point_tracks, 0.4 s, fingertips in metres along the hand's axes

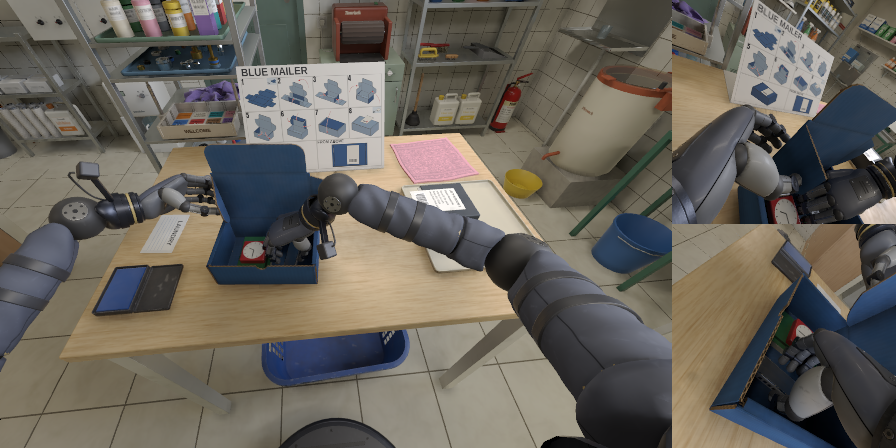R -104 77 628, -2 60 80, -100 -1 -2, 36, tips 15 25 124, 21 77 125, 4 74 125, -12 76 122, -27 78 109. L -247 -52 574, 94 23 26, 0 74 -67, 43, tips 14 -16 125, 21 -74 126, 4 -73 125, -13 -73 122, -28 -76 109. Base. Camera 534, 0 -67 -74
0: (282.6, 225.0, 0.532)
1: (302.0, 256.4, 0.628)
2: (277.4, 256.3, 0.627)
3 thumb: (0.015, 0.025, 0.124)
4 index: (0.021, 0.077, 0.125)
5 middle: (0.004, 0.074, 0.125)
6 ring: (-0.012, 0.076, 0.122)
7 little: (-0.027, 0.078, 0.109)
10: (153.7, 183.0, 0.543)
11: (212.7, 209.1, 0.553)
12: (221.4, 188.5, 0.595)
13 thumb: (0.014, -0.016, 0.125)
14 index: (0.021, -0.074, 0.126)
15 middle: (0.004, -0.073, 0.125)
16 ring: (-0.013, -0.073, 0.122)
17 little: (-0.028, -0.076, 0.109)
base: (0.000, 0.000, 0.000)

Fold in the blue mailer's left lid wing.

0: (283.7, 227.7, 0.539)
1: (303.5, 258.4, 0.634)
2: (279.1, 258.5, 0.634)
3 thumb: (0.016, 0.022, 0.124)
4 index: (0.021, 0.074, 0.125)
10: (163.1, 178.6, 0.546)
11: (222.7, 201.9, 0.561)
12: (228.7, 186.6, 0.593)
13 thumb: (0.015, -0.023, 0.124)
14 index: (0.021, -0.064, 0.126)
15 middle: (0.004, -0.065, 0.125)
16 ring: (-0.013, -0.063, 0.122)
17 little: (-0.028, -0.069, 0.109)
base: (0.000, 0.000, -0.001)
